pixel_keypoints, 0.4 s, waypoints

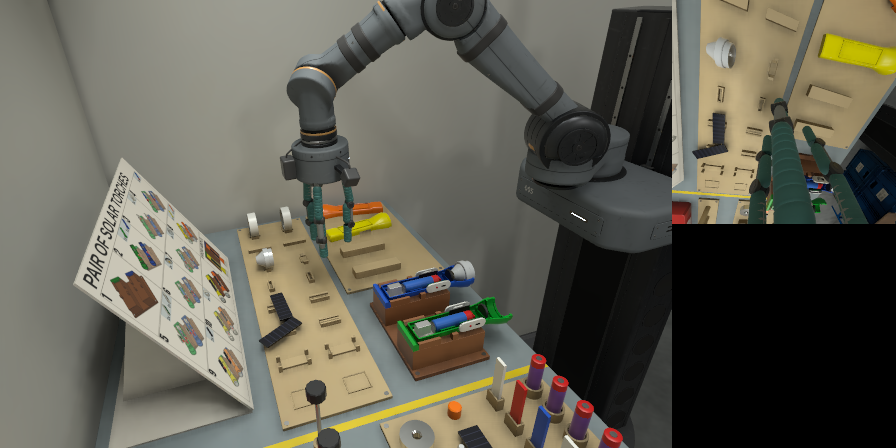R -15 30 861, 7 87 48, 22 -49 85, 63. Base. Camera 1324, -6 -88 -48

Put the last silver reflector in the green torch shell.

R428447560430541557443511553
